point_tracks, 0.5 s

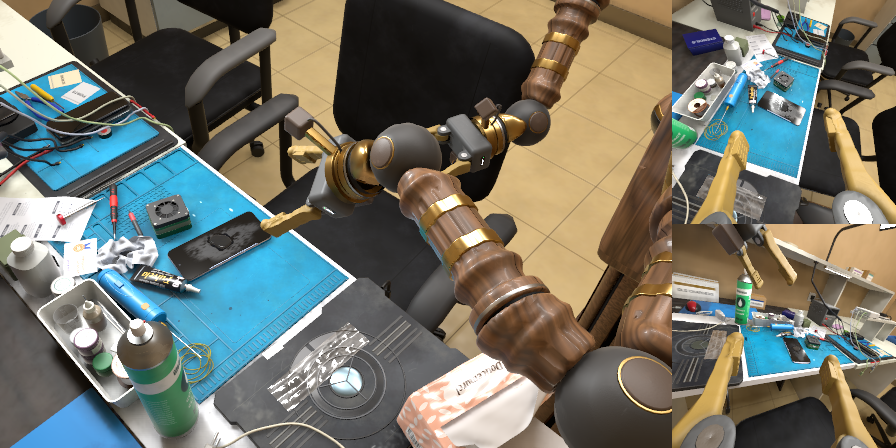R 105 -91 900, -93 32 -19, -37 -70 61, 94. L -62 -43 769, -63 11 77, 28 -89 36, 93. Camera 783, 2 -66 -75
0: (475.5, 138.8, 0.923)
1: (422.7, 187.7, 0.865)
2: (388.9, 139.3, 0.935)
10: (347.8, 173.0, 0.678)
11: (300.3, 152.0, 0.790)
12: (272.9, 228.3, 0.749)

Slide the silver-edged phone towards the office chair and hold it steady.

0: (458.9, 151.7, 0.925)
1: (405.1, 201.3, 0.867)
2: (372.7, 152.0, 0.936)
10: (307.4, 120.9, 0.729)
11: (254.3, 137.2, 0.835)
12: (259.4, 205.1, 0.784)
